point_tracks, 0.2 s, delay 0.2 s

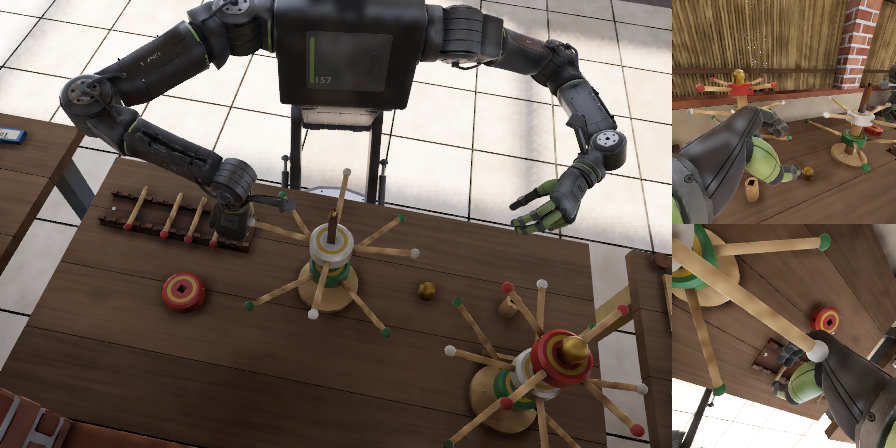R -198 -20 1087, -1 -24 97, -31 93 23, 29, tips 14 25 124, 24 69 125, 6 69 125, -10 40 66, -21 39 59. L 365 -18 1006, -78 42 47, 19 -56 81, 53, tips 15 -13 125, 24 -81 126, 6 -81 125, -10 -40 66, -21 -39 60. Base. Camera 1073, 5 -52 -85
0: (233.5, 227.4, 0.970)
1: (246.9, 203.1, 1.081)
2: (240.9, 224.1, 1.092)
3: (0.014, 0.025, 0.124)
4: (0.024, 0.069, 0.125)
5: (0.006, 0.069, 0.125)
6: (-0.010, 0.040, 0.066)
7: (-0.021, 0.039, 0.059)
10: (576.9, 186.8, 0.949)
11: (515.0, 204.3, 1.035)
12: (518.9, 224.1, 0.976)
13: (0.015, -0.013, 0.125)
14: (0.024, -0.081, 0.126)
15: (0.006, -0.081, 0.125)
16: (-0.010, -0.040, 0.066)
17: (-0.021, -0.039, 0.060)
base: (0.000, 0.000, 0.000)

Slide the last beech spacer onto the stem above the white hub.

0: (214.2, 232.8, 0.929)
1: (229.2, 201.6, 1.038)
2: (221.6, 236.1, 1.054)
3: (0.015, 0.007, 0.124)
4: (0.024, 0.087, 0.125)
5: (0.006, 0.087, 0.125)
7: (-0.021, 0.039, 0.060)
10: (591.2, 230.3, 0.999)
11: (529.2, 240.3, 1.083)
12: (535.1, 264.0, 1.023)
13: (0.015, -0.011, 0.125)
14: (0.024, -0.082, 0.126)
15: (0.006, -0.082, 0.125)
17: (-0.021, -0.039, 0.059)
